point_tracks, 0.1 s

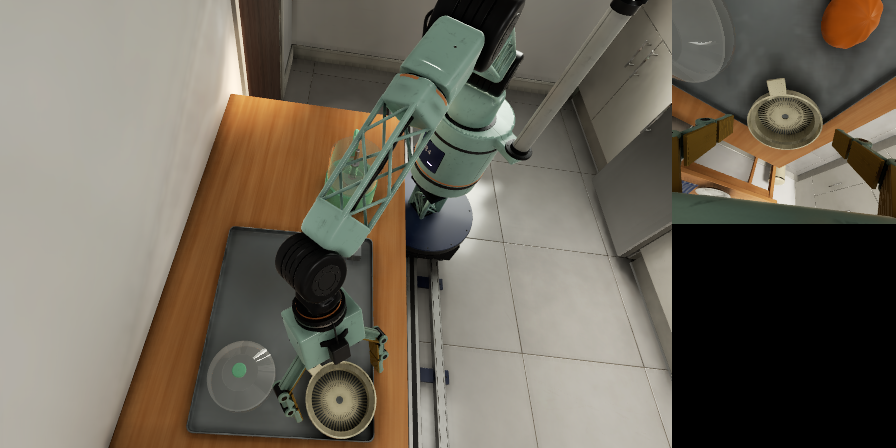R 6 340 784, 13 81 57, 86 -38 33, 176. Base. Camera 903, 10 -52 -85
0: (329.5, 353.0, 0.716)
1: (294.6, 415.3, 0.752)
2: (377.5, 365.3, 0.817)
base: (0.000, 0.000, 0.000)

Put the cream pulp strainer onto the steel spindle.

0: (330.7, 355.9, 0.722)
1: (296.1, 417.6, 0.758)
2: (378.2, 367.7, 0.823)
